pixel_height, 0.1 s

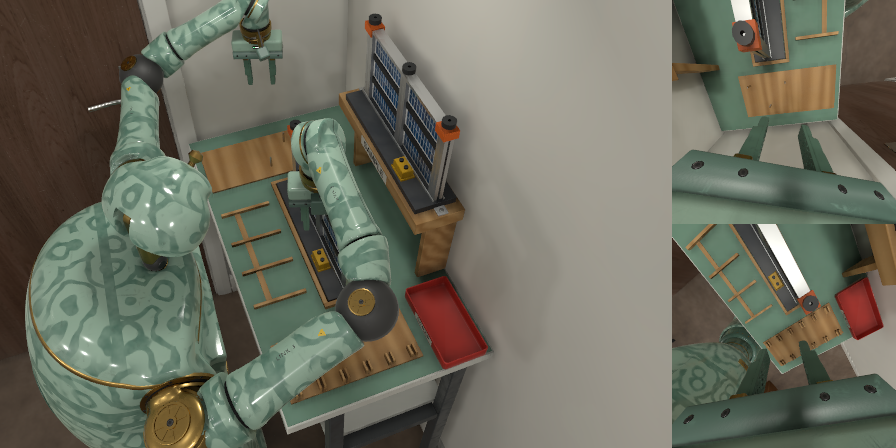R -23 958 750, 0 100 0, 100 0 3, 42. L -170 990 1207, 1 100 0, -100 1 -3, 42. Base. Camera 1259, 1 79 61, 100 -1 0

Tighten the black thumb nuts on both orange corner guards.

R320221301500500500500 L260077270501500500500 B500500500
